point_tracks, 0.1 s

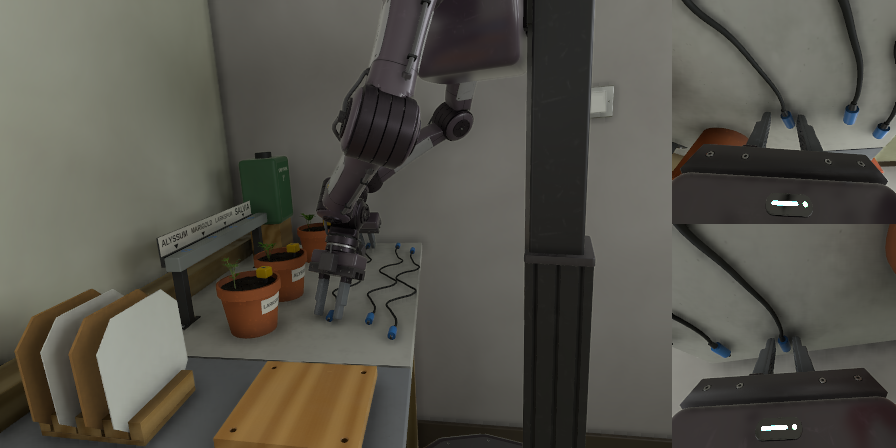R 102 63 1341, 26 69 67, -93 0 36, 24. L -15 177 853, -19 96 -18, 82 6 -57, 37. Base. Camera 1165, -8 -97 -21
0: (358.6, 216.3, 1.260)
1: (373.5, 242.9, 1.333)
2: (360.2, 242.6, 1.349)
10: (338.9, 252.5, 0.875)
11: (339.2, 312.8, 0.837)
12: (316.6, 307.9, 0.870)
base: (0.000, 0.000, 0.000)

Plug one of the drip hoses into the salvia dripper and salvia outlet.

0: (359.0, 216.7, 1.261)
1: (370.1, 243.2, 1.338)
2: (364.0, 243.1, 1.345)
10: (339.3, 253.0, 0.875)
11: (332.1, 311.7, 0.848)
12: (324.1, 309.9, 0.860)
